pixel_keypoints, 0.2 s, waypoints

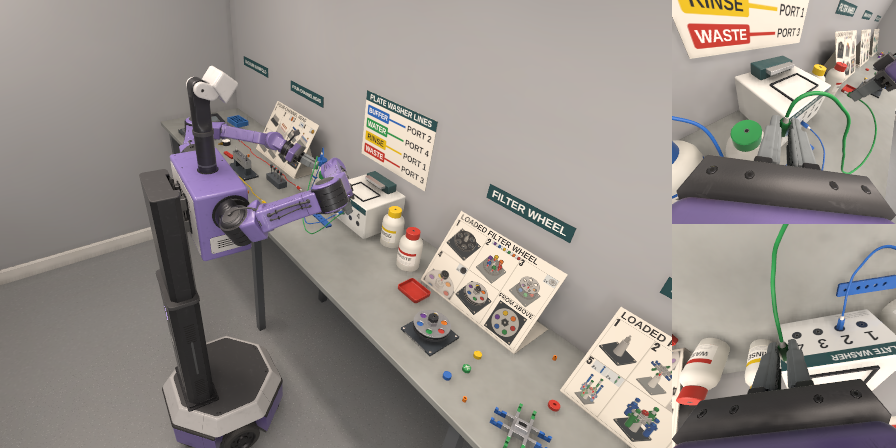R 44 -57 1760, 26 66 71, -58 -48 65, 14. L -94 -261 1954, 87 50 1, -29 53 -80, 14. Base. Camera 1108, 5 -83 -56

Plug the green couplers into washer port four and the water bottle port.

R503446502512479505509476500 L454390500478412503478409497 B500500500
